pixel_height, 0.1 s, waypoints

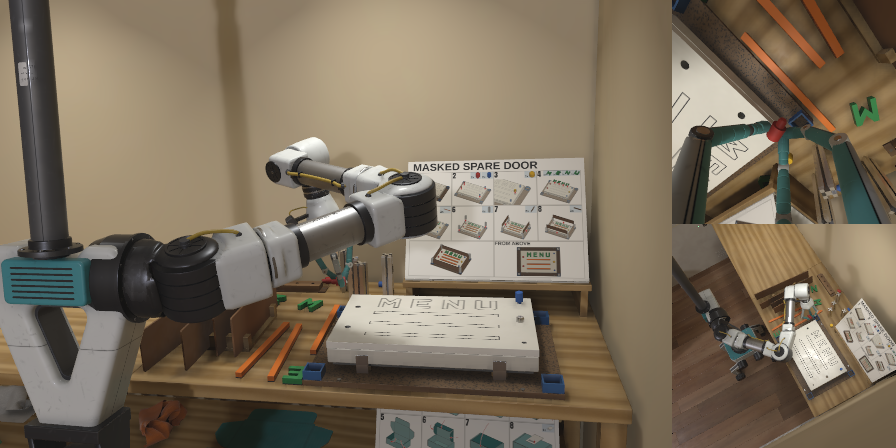R -20 489 1414, 19 98 2, -7 -1 100, 11, tips 0 -26 198, 4 1 199, -4 2 200. Base. Camera 609, -2 25 97, 100 6 0

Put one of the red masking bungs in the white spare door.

R361286113500497500506t500509498i485492493m516491493 B500500500
